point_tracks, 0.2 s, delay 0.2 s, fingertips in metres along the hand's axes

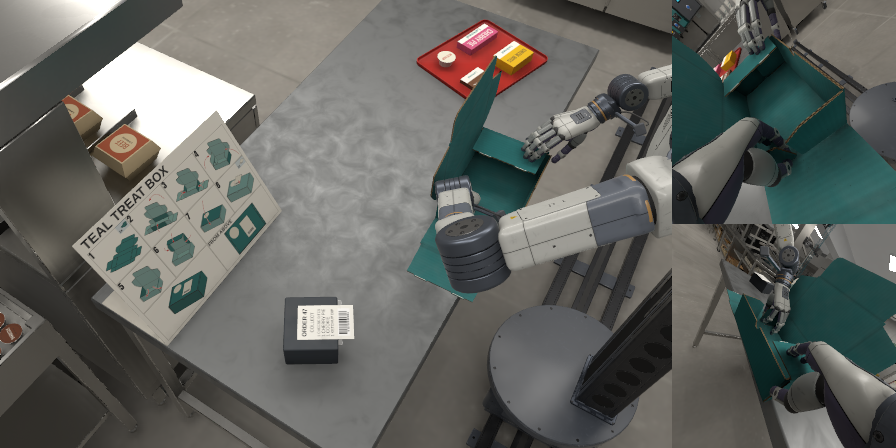R 535 -166 1470, -29 64 71, -91 5 -42, 66, tips 20 36 125, 22 114 120, 8 120 122, -13 117 118, -28 105 102. L 296 4 1410, -6 64 77, -51 64 -57, 25, tips 15 -44 122, 21 -58 121, 2 -111 124, -12 -102 122, -28 -82 109. Base. Camera 2010, 0 -58 -81
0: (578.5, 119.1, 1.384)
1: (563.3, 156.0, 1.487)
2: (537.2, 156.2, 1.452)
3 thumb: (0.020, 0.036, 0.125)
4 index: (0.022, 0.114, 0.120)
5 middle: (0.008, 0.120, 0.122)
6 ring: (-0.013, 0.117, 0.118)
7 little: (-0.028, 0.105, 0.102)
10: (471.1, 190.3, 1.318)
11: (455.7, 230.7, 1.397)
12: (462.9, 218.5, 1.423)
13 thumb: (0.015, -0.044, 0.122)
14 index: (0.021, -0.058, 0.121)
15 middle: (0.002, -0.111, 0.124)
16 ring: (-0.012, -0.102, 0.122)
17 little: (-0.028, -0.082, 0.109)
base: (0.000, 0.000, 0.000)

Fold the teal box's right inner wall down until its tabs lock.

0: (567.6, 114.5, 1.393)
1: (554.0, 150.4, 1.497)
2: (532.0, 155.5, 1.458)
4 index: (0.022, 0.111, 0.122)
5 middle: (-0.002, 0.114, 0.126)
10: (470.7, 191.5, 1.322)
11: (456.7, 230.2, 1.404)
12: (461.5, 222.1, 1.422)
13 thumb: (0.016, -0.054, 0.118)
14 index: (0.021, -0.050, 0.119)
15 middle: (0.002, -0.108, 0.125)
17 little: (-0.028, -0.083, 0.109)
